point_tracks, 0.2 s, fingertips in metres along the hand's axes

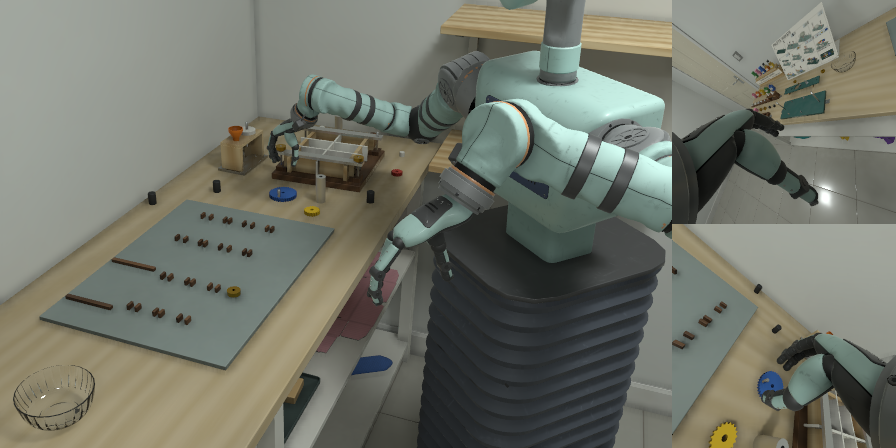R -124 -154 1733, 1 89 45, -81 -25 52, 40, tips 13 13 104, 20 65 105, 5 65 105. L 90 70 852, -2 88 48, 90 -19 38, 81, tips 13 10 103, 18 -89 104, 3 -90 105. Base. Camera 828, 2 -88 -48
0: (281.6, 111.0, 1.679)
1: (293.4, 161.6, 1.717)
2: (274.1, 156.5, 1.748)
3 thumb: (0.013, 0.013, 0.104)
4 index: (0.020, 0.065, 0.105)
5 middle: (0.005, 0.065, 0.105)
10: (418.2, 190.9, 0.794)
11: (446.8, 272.7, 0.871)
12: (373.4, 291.5, 0.832)
13 thumb: (0.013, 0.010, 0.103)
14 index: (0.018, -0.089, 0.104)
15 middle: (0.003, -0.090, 0.105)
base: (0.000, 0.000, 0.000)

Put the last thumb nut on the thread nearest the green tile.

0: (277.7, 115.3, 1.652)
1: (291.0, 165.9, 1.693)
2: (269.0, 162.0, 1.717)
3 thumb: (0.012, 0.013, 0.104)
